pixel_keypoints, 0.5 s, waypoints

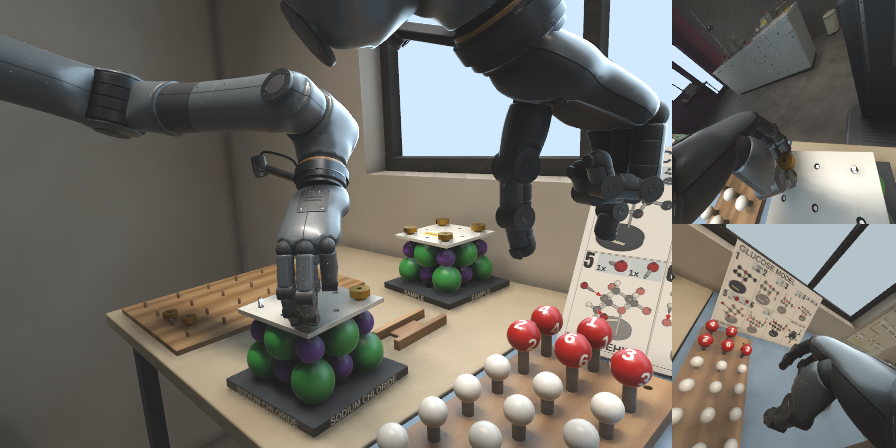R 168 4 341, 8 98 20, 97 -12 20, 40, tips 17 8 124, 27 84 125, 6 44 75, -13 40 67. L -33 93 548, 7 97 22, 14 -22 96, 25, tips 17 -28 122, 26 -69 124, 6 -69 124, -13 -41 58. Base. Camera 329, -8 -98 -20

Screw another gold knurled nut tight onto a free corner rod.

R738243499700513500767499497t500500500i500500500m500500500r500500500 L460467498453616486484627507t500501500i500500501m500502501r500501508 B500500500
